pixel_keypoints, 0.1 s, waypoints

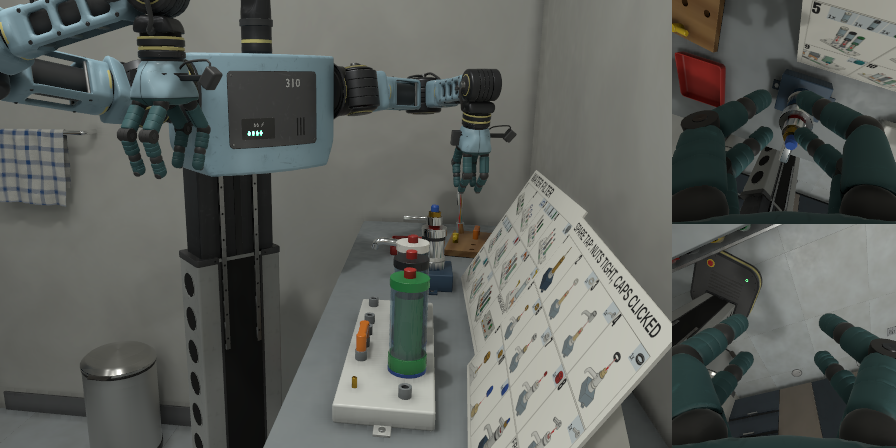R -226 -82 794, -1 97 25, -46 22 -86, 56, tips 19 -36 131, 19 36 131, -19 36 131, -19 -36 131. L 294 -89 1310, -3 90 43, 9 44 -90, 19, tips 18 17 131, 19 -18 131, -19 -18 131, -19 17 131. Base. Camera 464, 0 -97 -24

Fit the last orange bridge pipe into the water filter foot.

R328272500353403502311414497t500500500i500501500m500501500r500499500 L643369532637447534631439528t500500500i500501500m500500500r500500500 B500500500
